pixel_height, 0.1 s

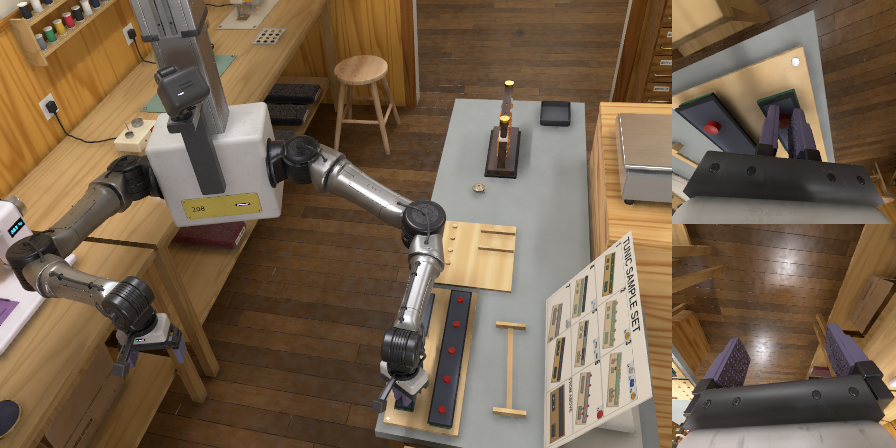R -504 1007 767, 0 100 0, -100 0 -1, 94. L 7 1210 761, 0 100 0, -70 0 71, 15. Base. Camera 1243, -8 66 74, 99 12 0

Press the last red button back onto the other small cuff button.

R156354237 L404393033500500500515
